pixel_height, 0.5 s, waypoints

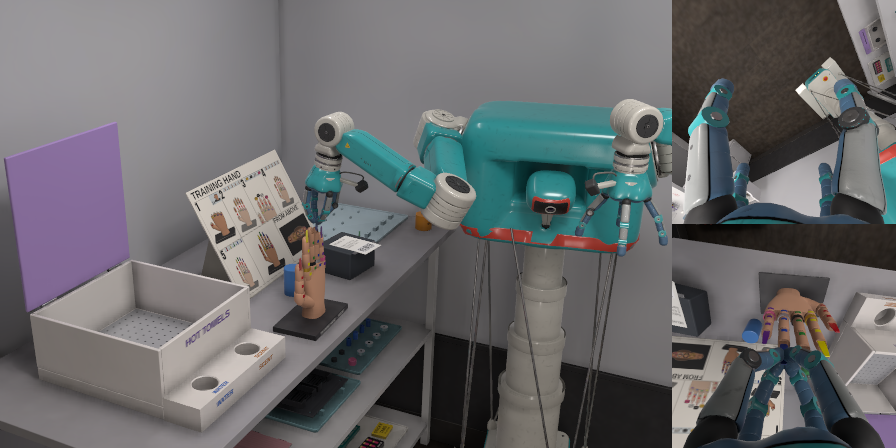R -41 674 1787, -18 98 6, -89 -14 -43, 2, tips 0 -8 123, 7 0 123, 0 8 123, -7 0 124. L 523 573 1433, 0 100 0, -96 0 29, 126, tips 0 73 123, 73 0 123, 0 -73 123, -73 0 123. Base. Camera 921, 0 36 93, 100 0 0

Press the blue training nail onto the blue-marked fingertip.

R316219243500500500498t500506497i489500494m500490494r510500495 L620234348
